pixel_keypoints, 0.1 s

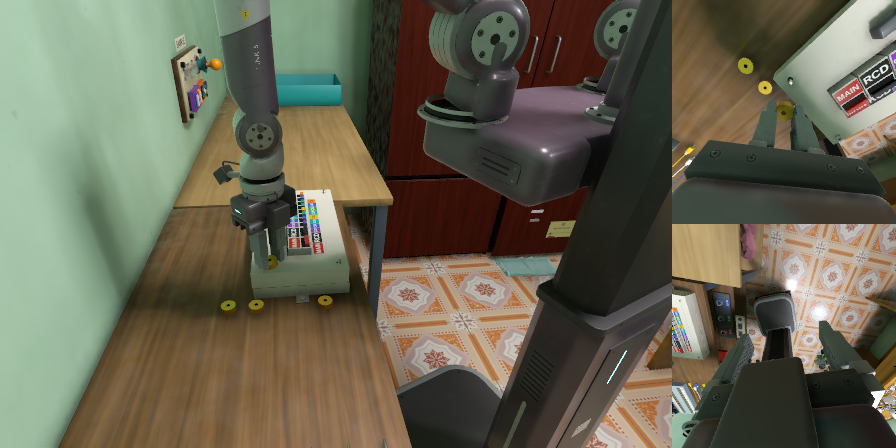R 334 -415 953, -2 86 52, 89 -22 40, 94. L -114 56 675, -1 86 52, 71 -36 61, 23. Base. Camera 502, 2 -86 -52

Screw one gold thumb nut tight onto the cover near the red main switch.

R646160500618246500652243500 L422450508433538499424546516 B500500500
